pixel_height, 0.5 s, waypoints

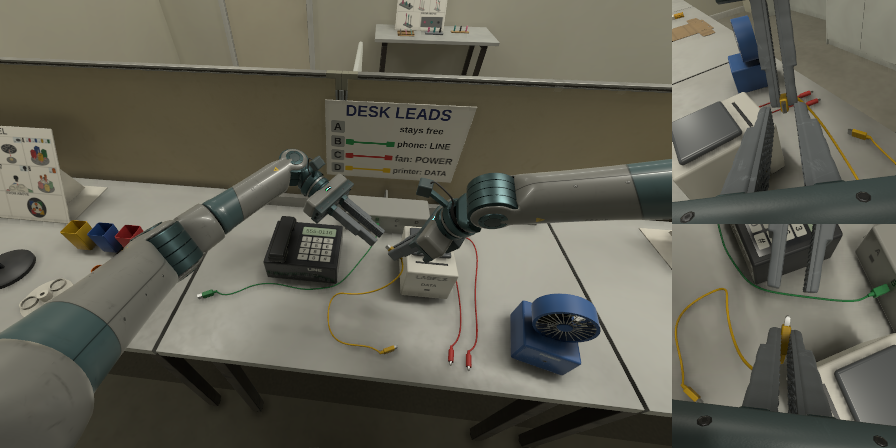R 138 534 424, -40 86 30, 60 0 80, 8. L 90 518 461, 76 34 -56, -59 0 -81, 22. Base. Camera 719, 0 72 69, 100 0 0

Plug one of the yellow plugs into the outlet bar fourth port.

R396251185500500500492 L385243190500500500500 B500500500
